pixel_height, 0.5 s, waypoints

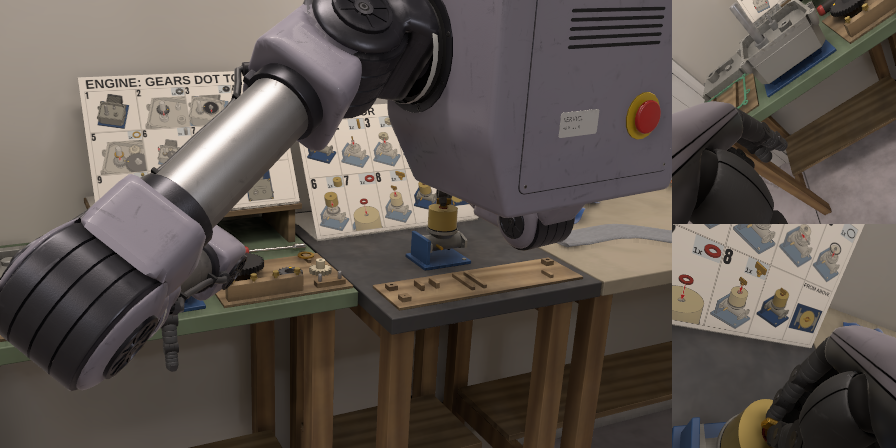R 226 468 1540, 0 100 0, 21 0 98, 0, tips 13 39 123, 21 52 124, 5 55 126, -12 43 56, -28 40 51. L -222 479 917, 0 100 0, 50 0 -87, 96, tips 15 12 123, 26 -105 124, 5 -106 125, -16 -106 122, -40 -102 103. Base. Camera 597, 1 32 95, 100 -2 0

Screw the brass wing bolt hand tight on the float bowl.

R443197129499544500500t507535480i499484491m500477485r500500500l500500500 L156341117500500500500 B500500500
